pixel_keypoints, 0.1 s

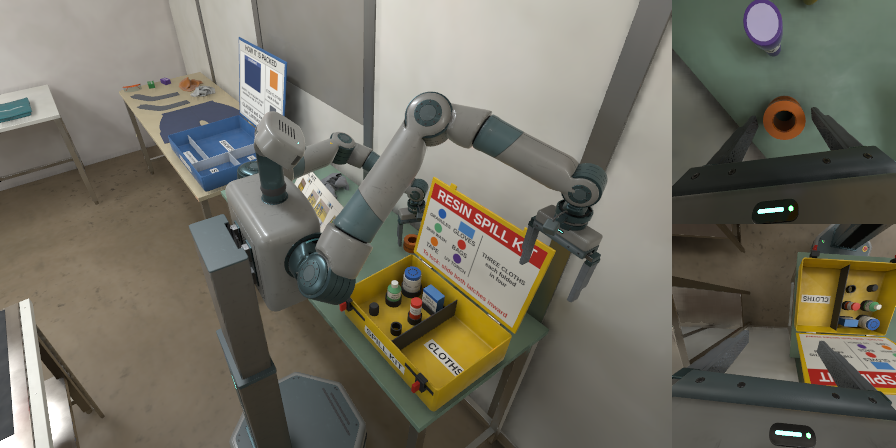R 501 124 1012, 3 78 63, -48 -54 70, 128. L 322 72 1802, 3 78 63, -99 13 -11, 100. Base. Camera 2094, -4 -78 -63

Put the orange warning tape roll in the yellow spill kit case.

R724519500 L577495506561531506589525506 B500500500
